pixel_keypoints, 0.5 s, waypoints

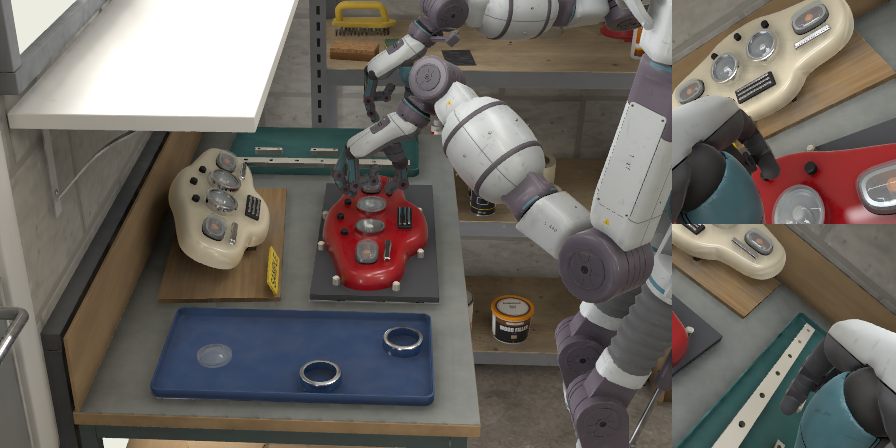R 113 -238 2123, 1 88 48, -99 7 -10, 23, tips 21 28 153, 23 88 155, 8 54 93. L 66 -57 1869, 1 88 47, 98 -10 16, 32, tips 23 -22 138, 24 -94 139, 9 -54 88. Base. Camera 925, -1 -88 -48

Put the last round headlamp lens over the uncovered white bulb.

R552254500559333500543334500t500500500i500500500m500501500 L530372490545458490515462490t500501500i500500500m500499504 B500500500
